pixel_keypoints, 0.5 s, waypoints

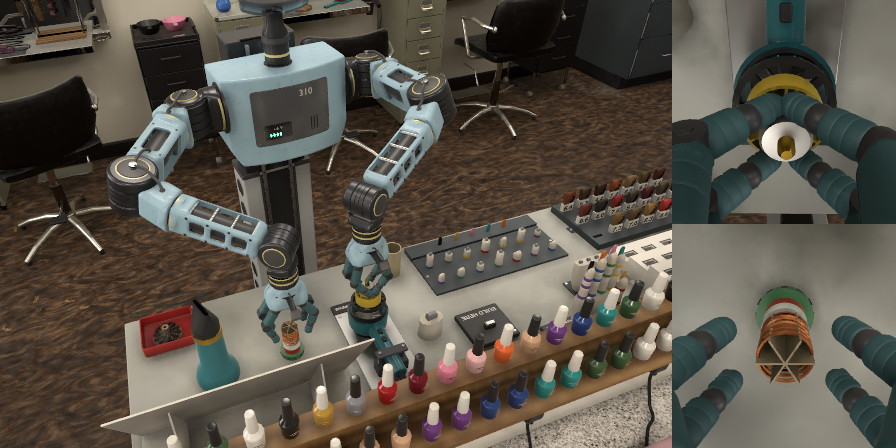R -98 217 1116, 3 79 61, -94 24 -26, 54, tips 19 -35 131, 19 35 131, -19 35 131, -19 -35 131. L 69 134 1132, 5 82 57, -94 24 -26, 0, tips 20 5 128, 19 -7 129, -19 -9 129, -19 10 130. Base. Camera 929, -4 -79 -61

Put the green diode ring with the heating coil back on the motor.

R451624539469675535442687538t500509500i500491500m500491500r500509500 L528529516525599509534596509t498488493i500524486m500523487r500472484 B500501500
